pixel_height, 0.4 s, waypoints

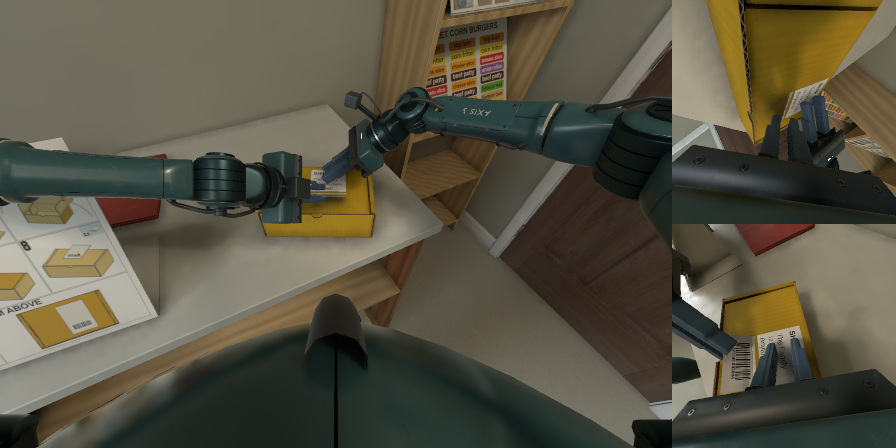R -15 380 462, -75 66 2, 1 -1 100, 20. L -35 367 385, 55 62 56, 2 -68 74, 12. Base. Head 0 50. Camera 471, 0 77 64, 100 0 0

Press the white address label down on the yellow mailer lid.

R329175082499500499501 L317190107500499500505 B500500500 E500500
